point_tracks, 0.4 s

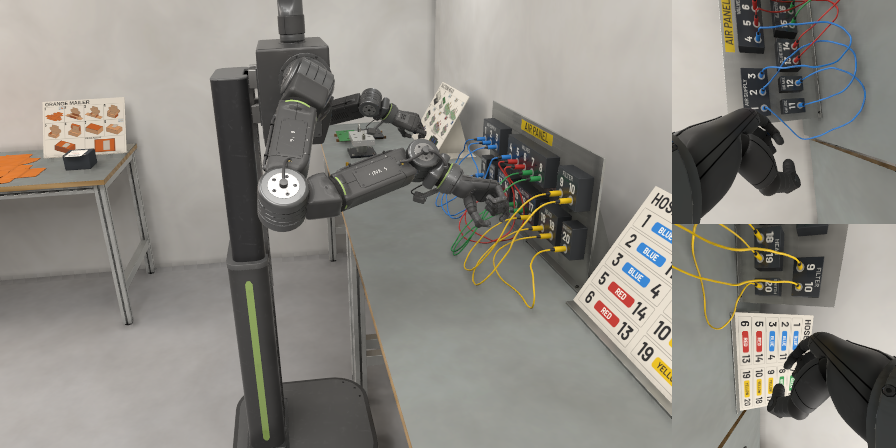R 321 1 1146, 40 85 -35, 89 -27 37, 13, tips 14 21 91, 14 57 92, 6 36 62, -8 34 56, -18 33 50. L 262 -284 1895, 43 42 80, -85 -12 52, 13, tips 14 -21 90, 14 -58 91, 5 -36 62, -8 -34 55, -18 -33 50. Base. Camera 687, -5 -92 -38
0: (467.4, 174.2, 1.188)
1: (490.0, 225.9, 1.140)
2: (503.1, 221.3, 1.152)
3: (0.014, 0.021, 0.091)
4: (0.014, 0.057, 0.092)
5: (0.006, 0.036, 0.062)
6: (-0.008, 0.034, 0.056)
7: (-0.018, 0.033, 0.050)
10: (402.5, 115.9, 1.799)
11: (410.3, 136.4, 1.904)
12: (419.5, 136.8, 1.886)
13: (0.014, -0.021, 0.090)
14: (0.014, -0.058, 0.091)
15: (0.005, -0.036, 0.062)
16: (-0.008, -0.034, 0.055)
17: (-0.018, -0.033, 0.050)
base: (0.000, 0.000, 0.000)

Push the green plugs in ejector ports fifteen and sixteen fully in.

4: (0.014, 0.058, 0.092)
5: (0.006, 0.037, 0.061)
7: (-0.017, 0.032, 0.051)
10: (397.3, 107.2, 1.862)
11: (398.7, 126.2, 1.974)
12: (408.3, 125.9, 1.964)
13: (0.014, -0.021, 0.091)
15: (0.005, -0.037, 0.062)
16: (-0.008, -0.034, 0.054)
